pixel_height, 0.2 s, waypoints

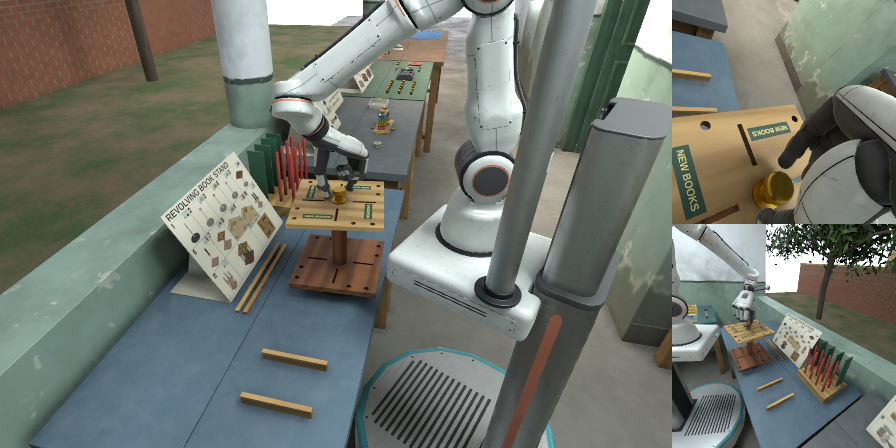R -1 518 956, -1 100 0, 81 1 59, 31, tips 21 31 177, 22 104 179, 9 62 106, -14 57 94, -30 55 85. Base. Camera 816, -1 55 84, 100 1 0

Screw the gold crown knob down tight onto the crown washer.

R340191300500500500499t500500500i500499500m500500500r500500500l500500500 B500500500
